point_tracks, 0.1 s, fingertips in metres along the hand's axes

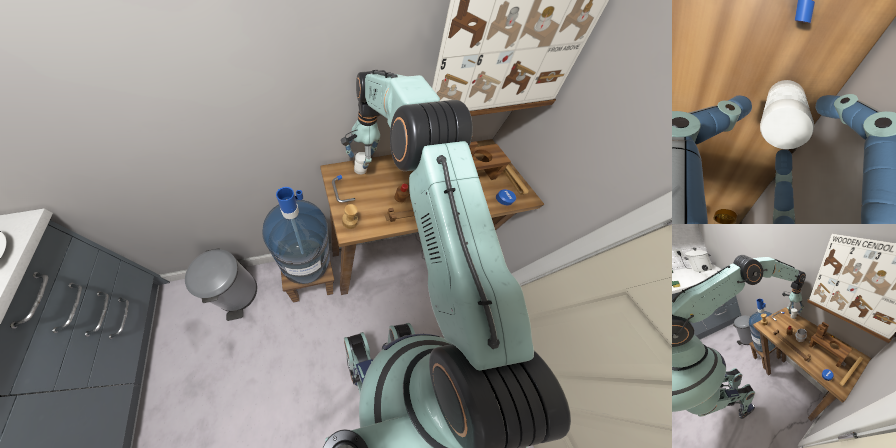R 97 -243 858, 0 52 86, -16 -85 51, 66, tips 0 -41 147, 36 20 147, -35 20 147. Base. Camera 685, 0 -51 -86
0: (365.3, 127.3, 0.755)
1: (364.4, 164.4, 0.836)
2: (359.2, 147.8, 0.880)
3 thumb: (0.000, -0.041, 0.147)
4 index: (0.036, 0.020, 0.147)
5 middle: (-0.035, 0.020, 0.147)
base: (0.000, 0.000, 0.000)

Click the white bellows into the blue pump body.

0: (365.2, 127.8, 0.757)
1: (364.3, 164.7, 0.838)
2: (359.1, 148.2, 0.881)
4 index: (0.036, 0.021, 0.147)
5 middle: (-0.036, 0.020, 0.147)
